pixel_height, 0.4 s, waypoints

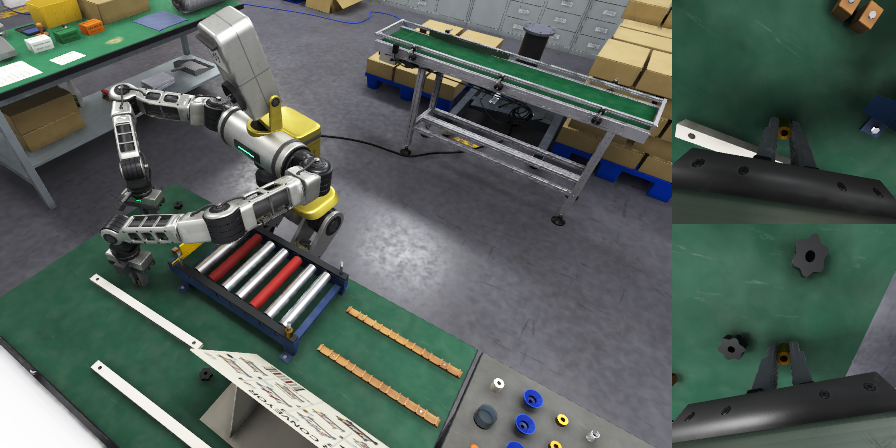R -555 983 963, 0 100 0, -98 0 18, 17. L -511 982 719, -1 100 0, 95 1 -31, 16. Base. Camera 997, 3 71 70, 100 -5 0

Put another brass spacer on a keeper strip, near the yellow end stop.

R151219014500500500483 L155250148500513499484
